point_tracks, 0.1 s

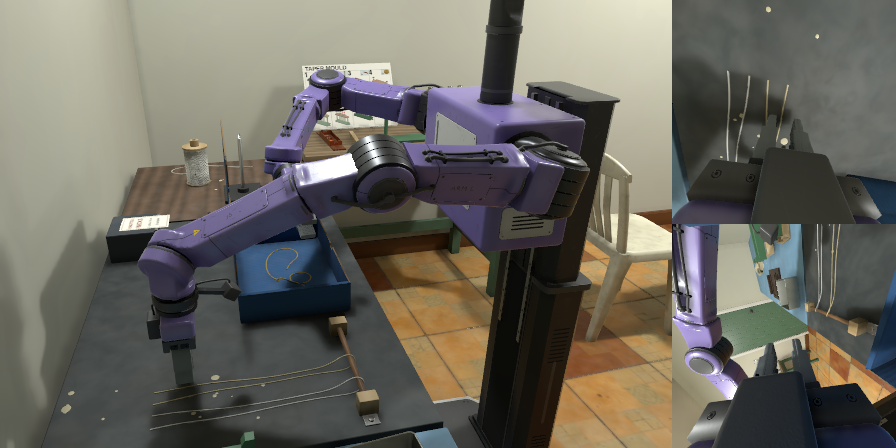R -53 3 992, 29 66 -69, -9 74 67, 24. L -252 242 887, -2 91 42, -26 -41 88, 22. Base. Camera 626, 0 -91 -42
0: (291.7, 184.9, 1.075)
1: (307.1, 215.7, 0.977)
2: (305.9, 233.1, 1.007)
10: (175.9, 307.7, 0.837)
11: (183.2, 360.5, 0.906)
12: (183.4, 376.9, 0.869)
base: (0.000, 0.000, 0.000)

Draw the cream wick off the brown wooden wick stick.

0: (291.7, 184.9, 1.075)
1: (307.1, 215.6, 0.977)
2: (305.9, 233.1, 1.007)
10: (177.1, 319.6, 0.846)
11: (184.5, 370.9, 0.915)
12: (185.0, 387.6, 0.878)
